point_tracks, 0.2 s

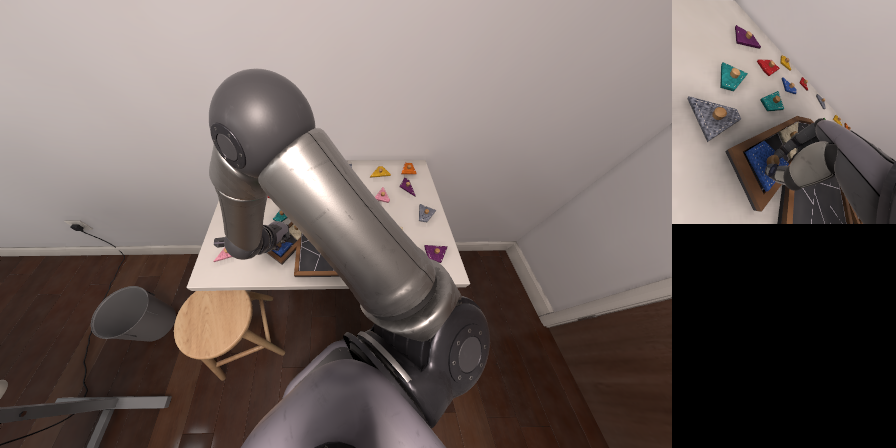R -163 57 644, 0 57 82, 33 -78 54, 4, tips 13 26 104, 13 49 106, 5 37 57, -9 35 51. Base. Head -40 55. Camera 601, 0 -57 -82
0: (268.1, 218.2, 0.545)
1: (276.3, 246.2, 0.637)
2: (280.2, 239.2, 0.650)
3: (0.013, 0.026, 0.104)
4: (0.013, 0.049, 0.106)
5: (0.005, 0.037, 0.057)
6: (-0.009, 0.035, 0.051)
base: (0.000, 0.000, 0.000)
head: (-0.699, 0.967)

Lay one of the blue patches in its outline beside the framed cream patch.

0: (268.6, 219.6, 0.550)
1: (277.1, 246.6, 0.643)
2: (280.3, 240.9, 0.654)
3: (0.013, 0.030, 0.103)
4: (0.014, 0.045, 0.105)
head: (-0.697, 0.967)
